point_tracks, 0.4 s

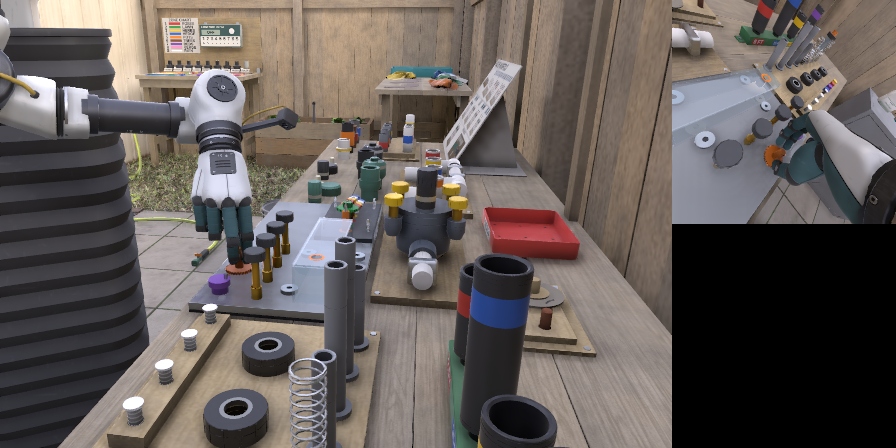R -137 36 749, 0 95 31, 22 30 -93, 22, tips 15 28 124, 24 65 126, 7 66 126, -10 40 66, -22 39 60. Base. Camera 326, 0 -94 -33
0: (232.2, 164.3, 0.712)
1: (236.9, 243.5, 0.769)
2: (238.3, 254.0, 0.730)
3: (0.015, 0.028, 0.124)
4: (0.024, 0.065, 0.126)
5: (0.007, 0.066, 0.126)
6: (-0.010, 0.040, 0.066)
7: (-0.022, 0.039, 0.060)
base: (0.000, 0.000, 0.000)

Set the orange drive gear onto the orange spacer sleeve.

0: (232.6, 164.4, 0.712)
1: (237.6, 244.8, 0.764)
2: (238.6, 252.8, 0.734)
3: (0.015, 0.032, 0.124)
4: (0.024, 0.059, 0.126)
5: (0.007, 0.060, 0.126)
7: (-0.021, 0.040, 0.059)
